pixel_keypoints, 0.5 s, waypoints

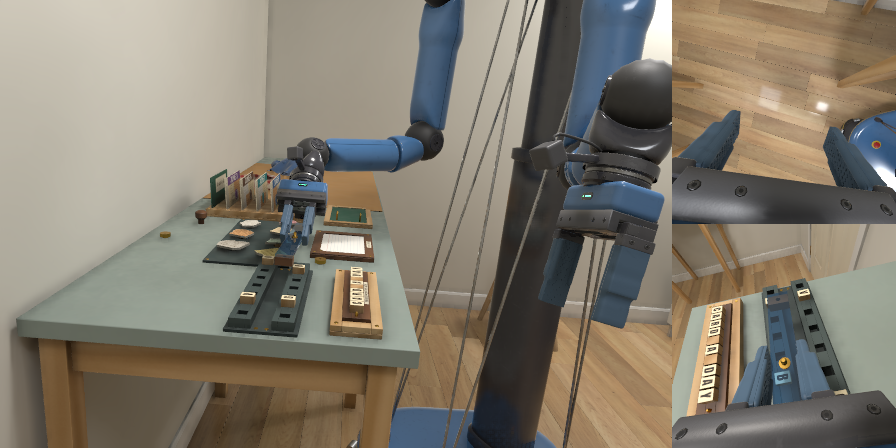R -77 21 912, -11 76 -64, -99 -9 7, 29. L 253 81 509, -29 96 1, -6 -3 100, 94. Base. Camera 348, 7 -97 -25

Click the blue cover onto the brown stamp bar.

R512463436514538431503538428 B500500500
